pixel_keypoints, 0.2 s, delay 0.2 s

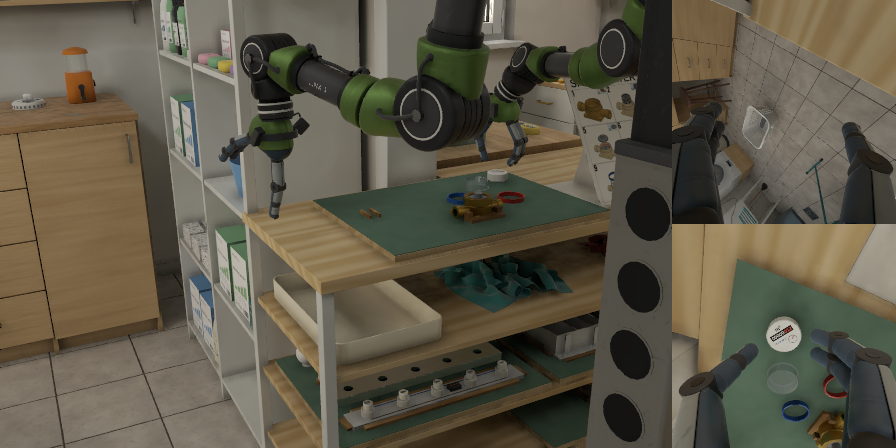R 390 -161 1688, 3 94 33, 77 19 -61, 57, tips 0 -37 146, 12 37 146, -12 36 146. L -152 -77 1270, -39 66 65, 60 71 -37, 126, tips 0 75 145, 12 -74 147, -12 -74 147. Base. Camera 1360, -3 -94 -34

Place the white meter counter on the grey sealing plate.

R661342506643412507675420505t500500500i500501500m500500500 L437362500 B500500500
